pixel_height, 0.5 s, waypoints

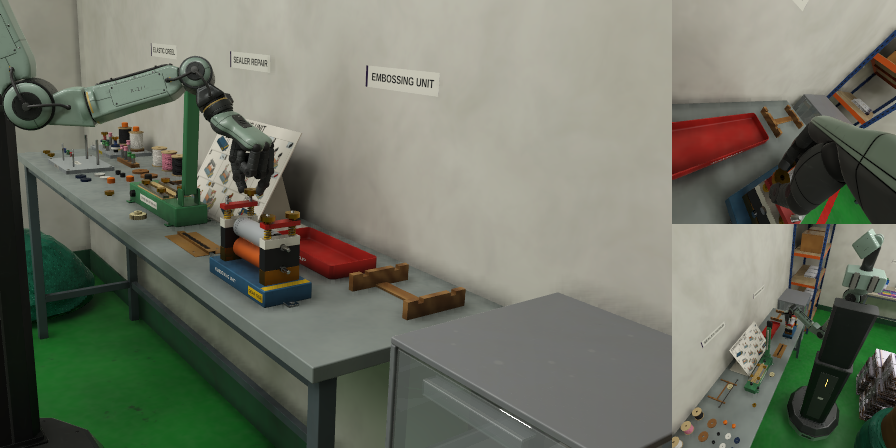R -171 341 1538, 1 100 0, 91 0 -43, 12, tips 19 33 149, 21 75 150, 8 54 76, -13 51 68. Base. Camera 534, 1 26 96, 100 -3 0

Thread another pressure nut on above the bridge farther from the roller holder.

R251189183500500500488t503513496i502487497m500500500r500500500 B500500501
